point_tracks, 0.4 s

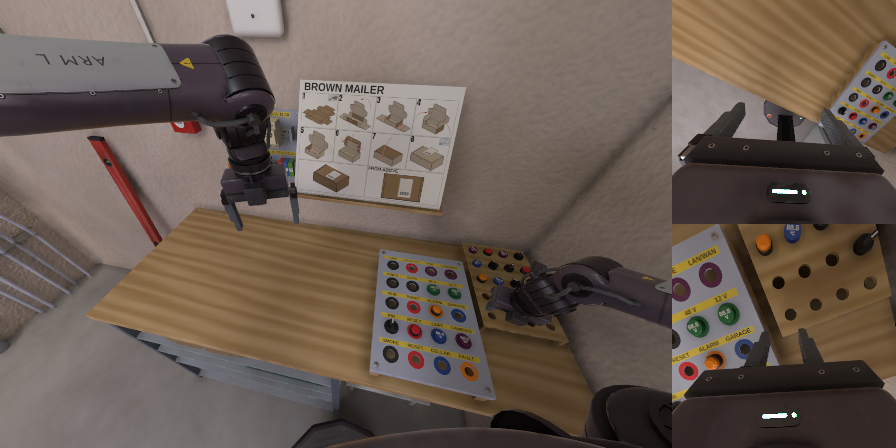R 456 242 623, 15 49 86, 88 33 -34, 40. L -148 -7 487, 0 72 69, 98 -12 13, 110. Base. Camera 731, 0 -72 -69
0: (523.5, 301.8, 0.520)
1: (486.8, 305.1, 0.633)
2: (511.4, 315.2, 0.612)
10: (252.9, 170.8, 0.404)
11: (297.0, 216.2, 0.495)
12: (235.7, 223.3, 0.478)
base: (0.000, 0.000, 0.000)

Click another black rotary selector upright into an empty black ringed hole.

0: (543.1, 295.1, 0.541)
1: (510.6, 296.1, 0.657)
2: (534.7, 310.1, 0.626)
10: (253.1, 170.7, 0.403)
11: (297.1, 216.1, 0.495)
12: (235.8, 223.3, 0.478)
